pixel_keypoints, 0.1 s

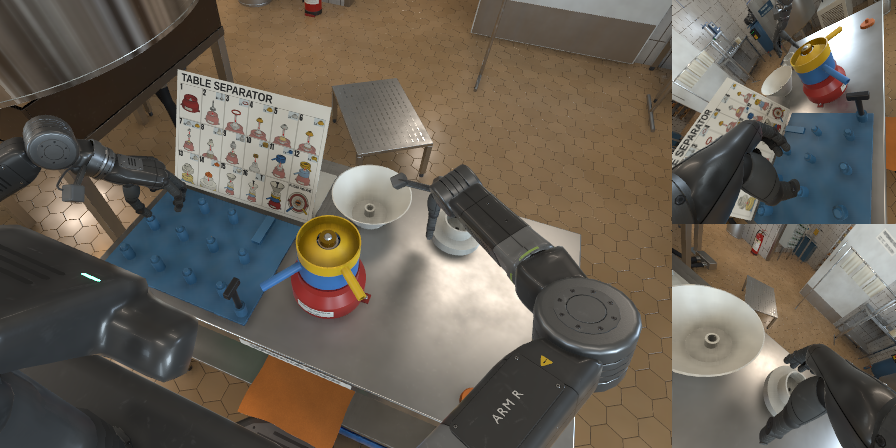R 220 -22 887, -1 60 80, 29 -76 58, 96, tips 15 -11 124, 21 103 125, 4 102 125, -12 103 121, -28 102 103. L -354 -33 798, -1 60 80, -92 30 -24, 42, tips 15 -18 125, 23 -75 126, 6 -75 125, -10 -40 66, -22 -39 59. Base. Camera 810, 1 -61 -79

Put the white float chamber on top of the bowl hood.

R626428537608508537616457529t500506502i500496501m500498500r500500500l500500500 L303411500311481500342468500t500500499i500500500m500500500r500500500l501500499 B500500500
